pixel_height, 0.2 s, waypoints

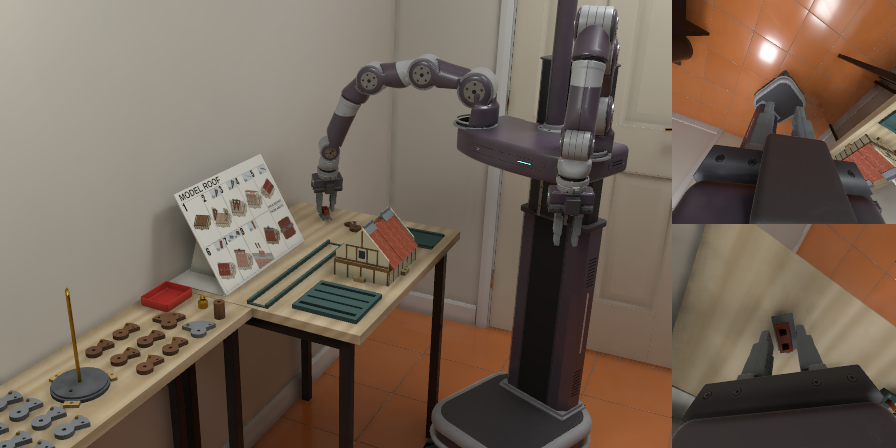R -33 909 2414, -6 98 20, 97 0 26, 34. L 527 689 1626, 1 100 3, -99 1 15, 28. Base. Camera 948, 0 37 93, 100 0 0

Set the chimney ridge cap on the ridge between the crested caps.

R325207036500500500500 L565238259500500500500 B500500500
